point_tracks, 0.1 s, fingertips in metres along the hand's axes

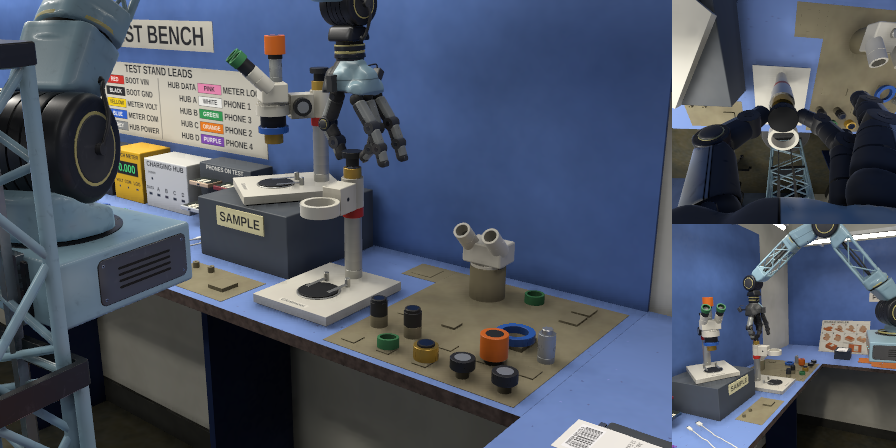R 34 -146 1577, 4 96 27, 76 15 -63, 35, tips 0 -31 176, 30 95 177, 0 27 178, -30 95 176. Base. Camera 599, -2 -96 -29
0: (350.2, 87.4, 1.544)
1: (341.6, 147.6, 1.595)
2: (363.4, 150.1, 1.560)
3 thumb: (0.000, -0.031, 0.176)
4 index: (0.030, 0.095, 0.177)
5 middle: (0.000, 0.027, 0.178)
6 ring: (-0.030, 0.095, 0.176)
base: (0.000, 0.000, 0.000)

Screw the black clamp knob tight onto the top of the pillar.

0: (350.9, 87.6, 1.544)
1: (347.7, 147.8, 1.593)
2: (356.4, 150.8, 1.557)
3 thumb: (0.000, -0.014, 0.170)
4 index: (0.030, 0.095, 0.176)
5 middle: (0.000, 0.002, 0.168)
